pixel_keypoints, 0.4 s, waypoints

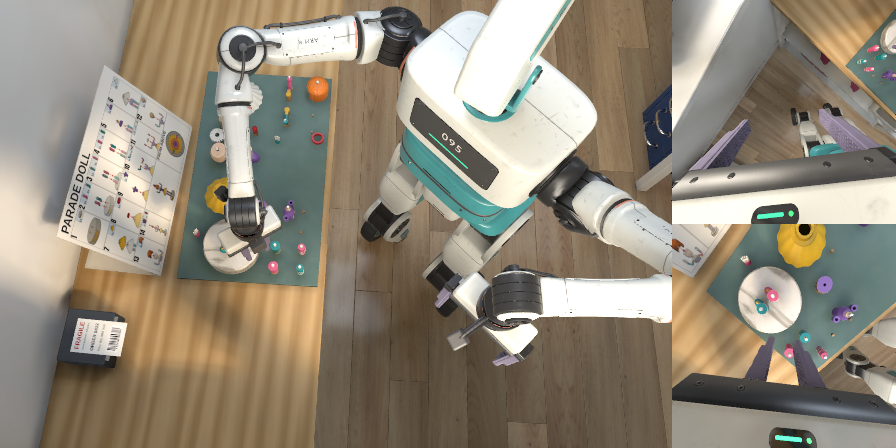R -187 61 1382, -3 32 95, 85 -49 19, 36. L 237 184 1035, -2 33 94, -69 -69 23, 128. Base. Camera 1436, 2 -33 -94

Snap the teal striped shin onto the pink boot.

R457533520457573514469546518 L651636500 B500500500
